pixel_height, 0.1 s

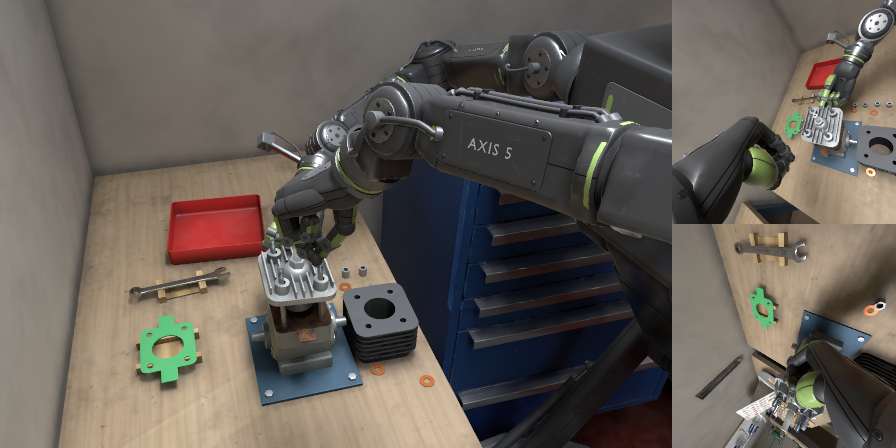R -101 534 714, -25 -20 -95, -22 96 -14, 0, tips -11 45 119, 20 34 78, 6 44 74, -10 40 66, -22 39 59. L -19 425 550, 0 100 0, 86 0 -52, 0, tips 15 -47 118, 22 -49 125, 5 -46 123, -10 -42 59, -21 -41 53. Base. Camera 706, 0 57 82, 100 0 0

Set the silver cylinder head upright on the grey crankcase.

R265238175502493499501t498500499i500499499m500500500r500500500l500500500 L320250281500500500500t503484492i499511495m499508495r499499498l500499498 B500500500
